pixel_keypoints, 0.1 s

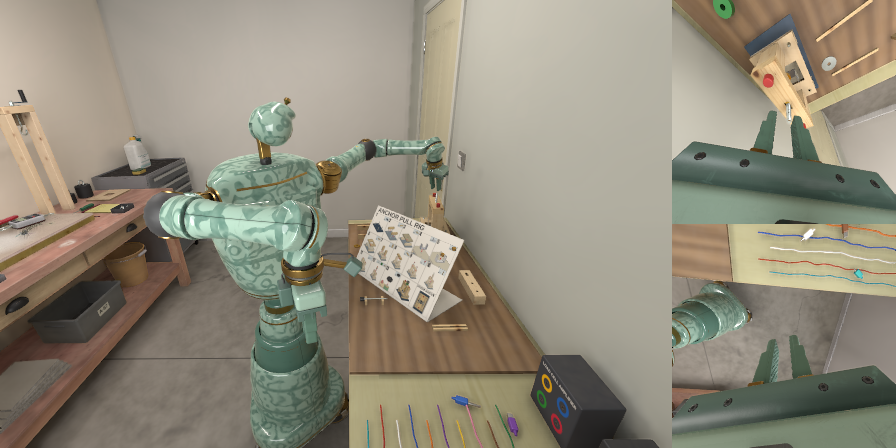R -48 196 571, 5 91 41, 28 38 -88, 17. L 468 -173 1463, 25 73 63, -64 -37 68, 22. Base. Camera 765, -5 -91 -41

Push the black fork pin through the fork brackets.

R467576500 L597412470592446467599452463 B500500500
